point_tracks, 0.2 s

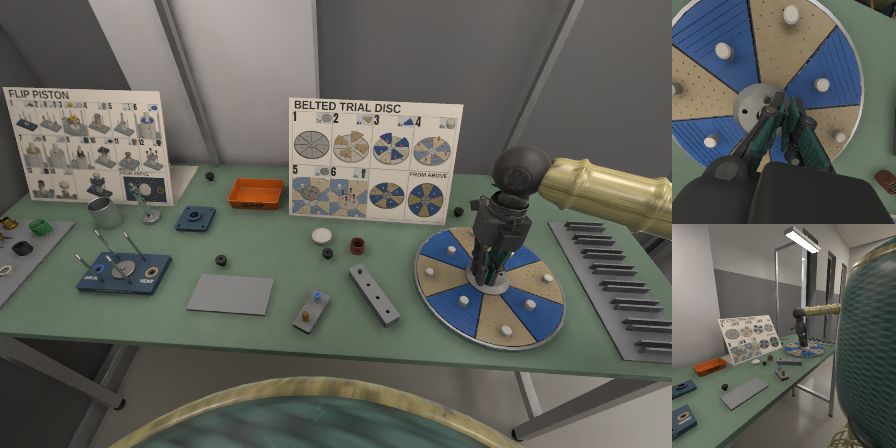R 311 102 650, -1 83 56, -100 -3 3, 8. Base. Head 17 47. Camera 604, 0 -69 -73
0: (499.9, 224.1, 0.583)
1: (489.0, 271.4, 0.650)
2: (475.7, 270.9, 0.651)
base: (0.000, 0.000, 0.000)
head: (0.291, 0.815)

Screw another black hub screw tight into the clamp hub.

0: (502.7, 225.1, 0.582)
1: (483.4, 272.7, 0.648)
2: (473.7, 268.7, 0.655)
head: (0.289, 0.815)
